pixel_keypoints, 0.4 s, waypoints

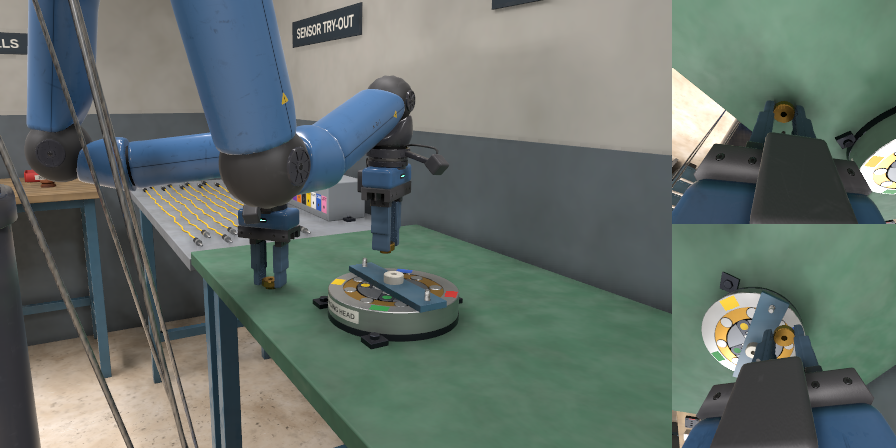R 82 27 906, 0 97 23, 45 -21 87, 29. L -114 93 963, 0 97 22, 93 8 -35, 29. Base. Camera 1188, 0 -97 -23

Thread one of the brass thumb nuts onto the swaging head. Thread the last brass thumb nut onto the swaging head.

R581429368581556382576550359 L432478499439579505428577494 B500500500
